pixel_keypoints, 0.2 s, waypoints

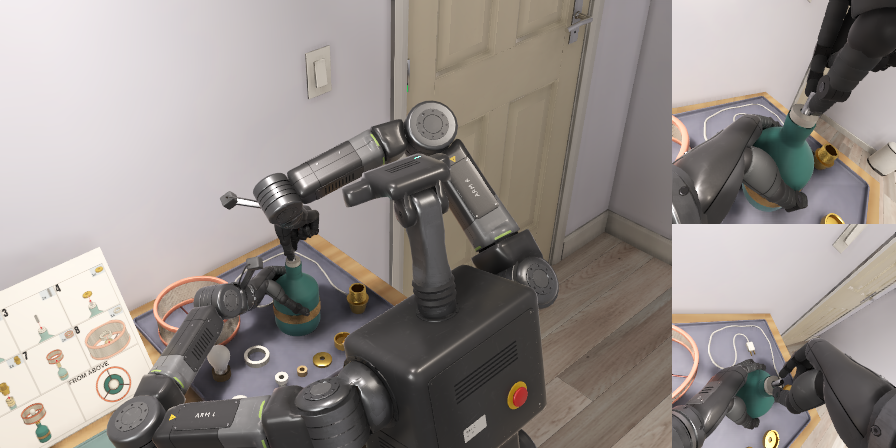R -89 52 1577, 4 81 58, 21 -57 79, 7, tips 14 31 124, 16 62 125, 7 44 69, -10 41 62, -21 39 57. L -75 148 1647, 83 35 44, 17 58 -80, 96, tips 16 9 122, 21 -106 123, 4 -99 126, -12 -100 122, -28 -99 105. Base. Camera 1910, -3 -81 -58

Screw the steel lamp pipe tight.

R451464500457541502454532499t499500500m500499503r500500503l500500502 L415575500468625504460579497t499498500i500503501m500506500r500502501l500500500 B500500500
